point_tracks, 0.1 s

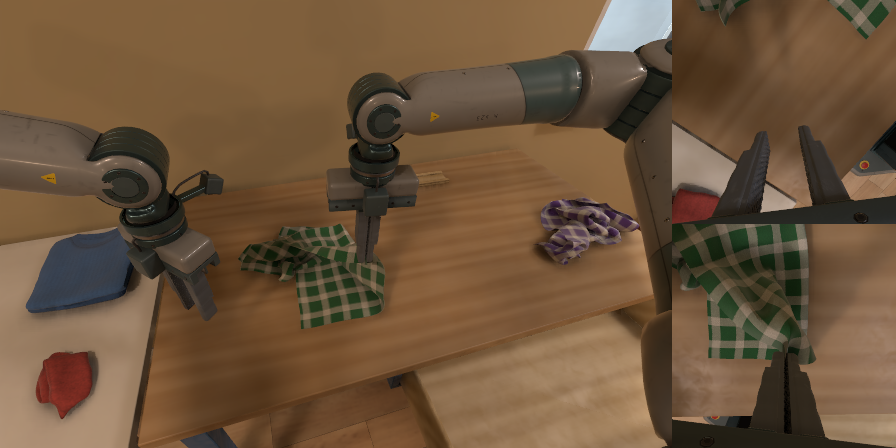R 51 52 557, 0 75 66, 99 -7 8, 2. L -224 133 510, 0 75 66, 87 33 -37, 32. Base. Head -14 41. Camera 1384, 0 -75 -66
0: (368.7, 198.2, 0.477)
1: (357.5, 252.7, 0.556)
2: (369.8, 251.7, 0.557)
10: (173.2, 254.0, 0.430)
11: (209.6, 311.0, 0.500)
12: (187.0, 297.5, 0.519)
base: (0.000, 0.000, 0.000)
head: (-0.251, 0.720)

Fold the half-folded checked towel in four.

0: (381.7, 193.2, 0.486)
1: (369.9, 248.0, 0.564)
2: (380.4, 246.2, 0.567)
10: (199.4, 253.0, 0.440)
11: (231.9, 308.9, 0.510)
12: (209.0, 295.7, 0.530)
head: (-0.252, 0.721)
